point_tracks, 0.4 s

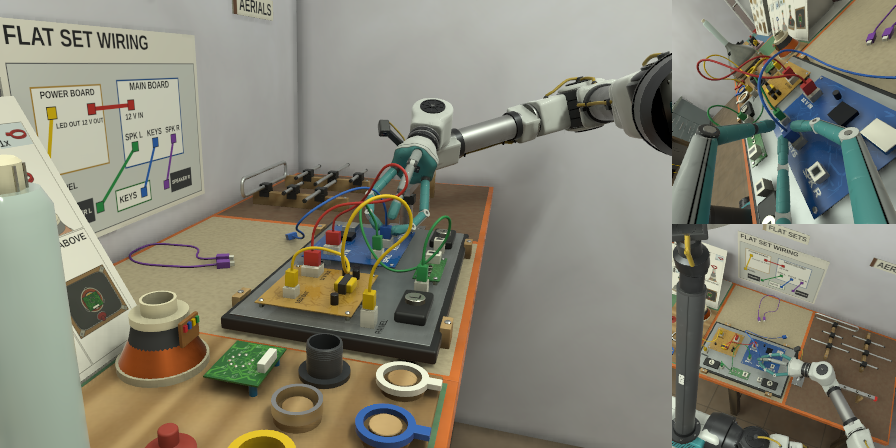R 83 -2 823, -34 66 -67, -15 66 73, 19, tips 0 -20 199, 14 8 201, -10 4 202. Base. Camera 1042, 1 -96 -29
0: (408.1, 175.1, 0.903)
1: (391.6, 213.3, 0.808)
2: (386.0, 230.0, 0.837)
3: (0.000, -0.020, 0.199)
4: (0.014, 0.008, 0.201)
5: (-0.010, 0.004, 0.202)
base: (0.000, 0.000, 0.000)

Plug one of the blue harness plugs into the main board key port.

0: (408.3, 172.8, 0.901)
1: (391.1, 212.4, 0.810)
2: (386.7, 225.9, 0.832)
4: (-0.005, -0.001, 0.193)
5: (0.010, 0.003, 0.195)
